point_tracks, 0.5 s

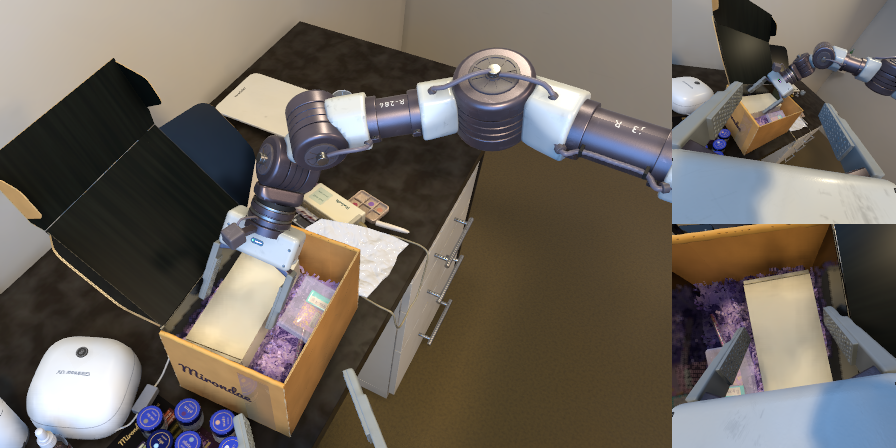R -144 120 903, -35 89 29, -91 -39 11, 99. L -37 179 593, -31 -67 68, 93 -38 5, 104. Camera 890, 0 -66 -75
0: (263.4, 232.2, 0.869)
1: (274.1, 320.2, 0.897)
2: (202.5, 287.6, 0.910)
10: (335.1, 530.7, 0.511)
11: (356.3, 381.7, 0.596)
12: (238.4, 431.2, 0.590)

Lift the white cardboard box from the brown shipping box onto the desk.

0: (260.1, 240.9, 0.887)
1: (275.1, 327.2, 0.911)
2: (205.0, 297.9, 0.932)
10: (335.4, 530.1, 0.512)
11: (356.5, 381.4, 0.596)
12: (238.6, 430.7, 0.590)
